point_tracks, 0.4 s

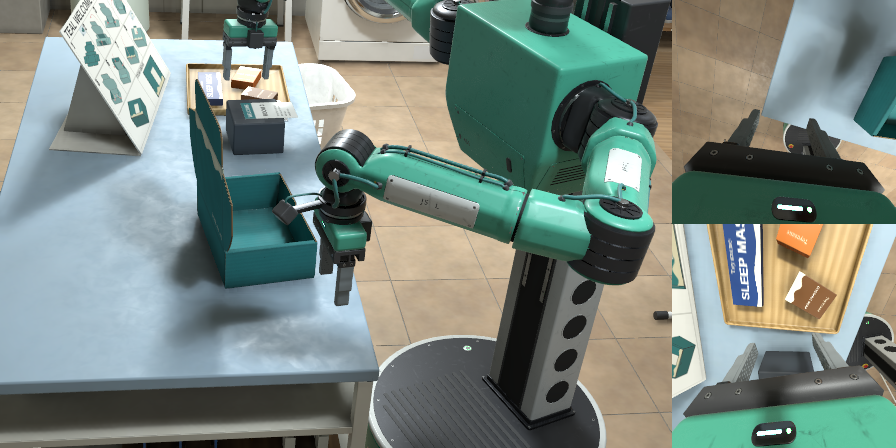R -202 -338 2165, -14 85 51, 92 -8 39, 81. L -3 87 1450, -8 84 54, -29 -53 79, 70. Camera 993, 8 -84 -54
0: (250.3, 21.5, 2.104)
1: (223.8, 73.1, 2.145)
2: (266.5, 72.1, 2.185)
10: (339.5, 213.3, 1.386)
11: (324.5, 263.7, 1.486)
12: (341.7, 298.5, 1.414)

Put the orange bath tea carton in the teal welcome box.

0: (248.1, 8.6, 2.203)
1: (224.4, 55.7, 2.264)
2: (267.3, 59.6, 2.268)
10: (339.5, 213.5, 1.386)
11: (324.4, 263.9, 1.486)
12: (341.7, 298.7, 1.415)
